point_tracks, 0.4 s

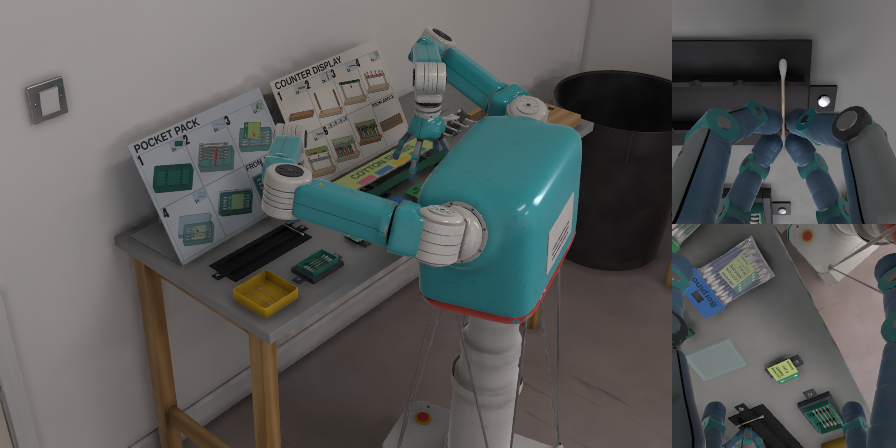R 208 -146 2094, 0 84 54, -46 48 -75, 126, tips 0 -73 123, 72 0 123, 0 72 123, -72 0 123. L -104 -17 2152, 0 84 54, -4 -54 84, 8, tips 0 11 122, 11 0 122, 0 -11 122, -10 0 122. Base. Camera 2000, 0 -84 -54
0: (426.4, 114.8, 2.029)
1: (435.3, 148.2, 2.148)
2: (411.1, 174.7, 2.039)
3: (0.000, -0.073, 0.123)
4: (0.072, 0.000, 0.123)
5: (0.000, 0.072, 0.123)
6: (-0.072, 0.000, 0.123)
10: (290.6, 173.0, 2.087)
11: (292.0, 213.0, 2.164)
12: (291.9, 219.3, 2.140)
13: (0.000, 0.011, 0.122)
14: (0.011, 0.000, 0.122)
15: (0.000, -0.011, 0.122)
16: (-0.010, 0.000, 0.122)
base: (0.000, 0.000, 0.000)

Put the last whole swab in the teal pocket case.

0: (426.3, 114.8, 2.029)
1: (435.2, 148.2, 2.148)
2: (411.1, 174.7, 2.039)
10: (290.4, 176.5, 2.092)
11: (291.7, 216.1, 2.169)
12: (291.6, 222.6, 2.145)
